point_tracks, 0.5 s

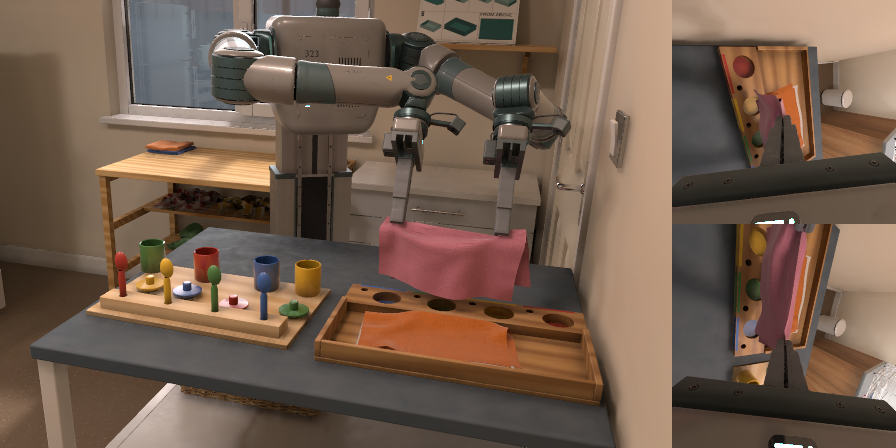R 110 -11 1118, -17 94 -29, -19 -32 -93, 2. L 283 9 1075, -17 94 -28, -19 -31 -93, 2. Base. Camera 505, 3 -95 -30
0: (405.8, 155.2, 1.153)
1: (397.5, 218.9, 1.129)
2: (396.3, 214.8, 1.108)
10: (507.7, 163.5, 1.109)
11: (501.4, 226.1, 1.065)
12: (500.7, 230.0, 1.085)
base: (0.000, 0.000, 0.000)

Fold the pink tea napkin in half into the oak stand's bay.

0: (395.2, 179.1, 1.084)
1: (384.3, 241.8, 1.032)
2: (383.3, 235.5, 1.016)
10: (504.0, 189.9, 1.041)
11: (498.8, 249.3, 0.973)
12: (497.9, 255.7, 0.989)
